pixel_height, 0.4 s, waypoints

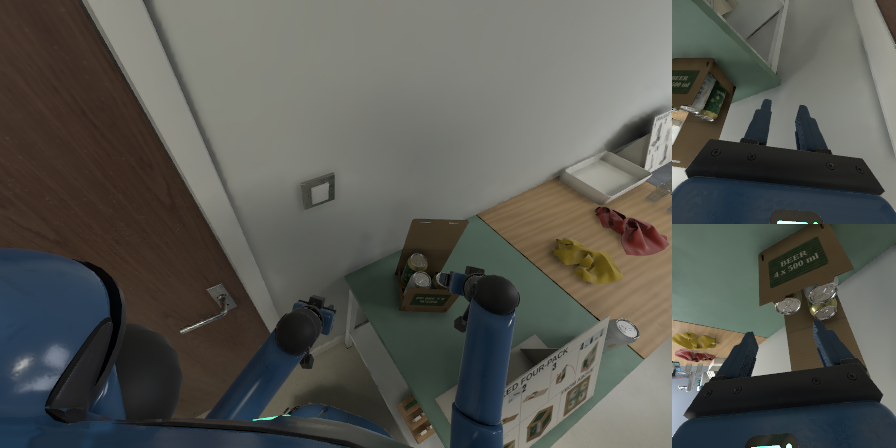R 335 652 345, 16 82 55, -96 0 28, 78. L -37 692 289, 17 82 55, -96 0 29, 36. Base. Camera 918, 0 76 65, 100 0 0

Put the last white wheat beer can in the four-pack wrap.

R509279260499500496500 L321307226 B500500500
